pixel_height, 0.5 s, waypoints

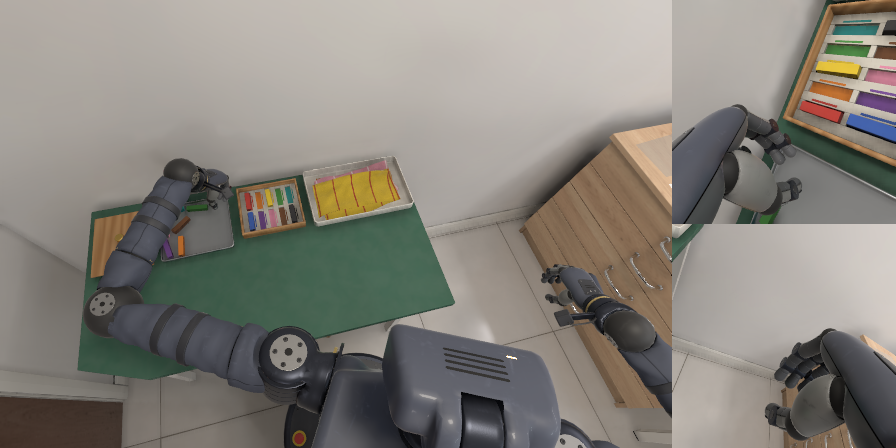R 552 813 268, 1 99 17, 5 -17 98, 25, tips 15 27 125, 21 67 125, 4 67 125, -12 67 121, -28 69 109. L -305 860 531, -15 98 -15, -33 -19 -93, 21, tips 14 -29 124, 24 -65 126, 6 -65 125, -10 -40 66, -21 -39 60. Base. Camera 924, 3 88 47, 100 -3 0

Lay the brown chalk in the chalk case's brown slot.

R548287111500500500501t500499499i500500500m500500500r500500500l500500500 L201206061511436498501t500500500i500500500m500500500r500500499l500500500 B500500500
